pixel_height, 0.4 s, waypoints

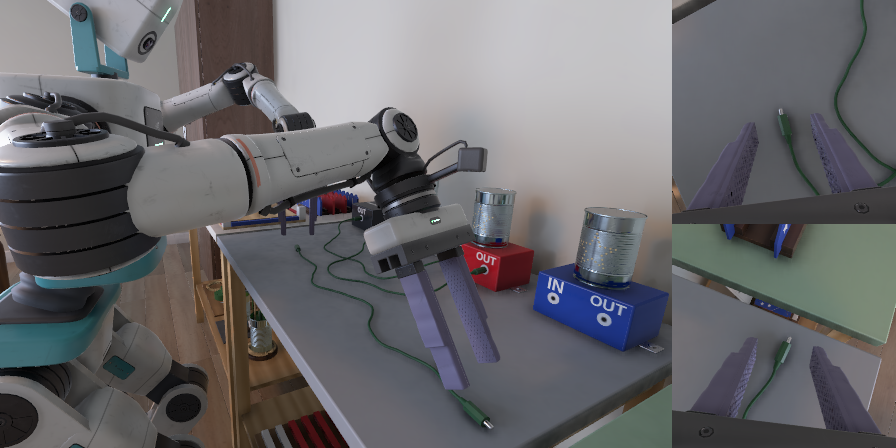R 146 234 336, 34 86 -38, -74 0 -67, 56. L -88 234 853, -4 90 44, 100 0 10, 56. Base. Camera 295, 1 25 97, 100 -2 0

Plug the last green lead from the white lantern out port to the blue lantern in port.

R471395023501499500471 L296242024499517500471
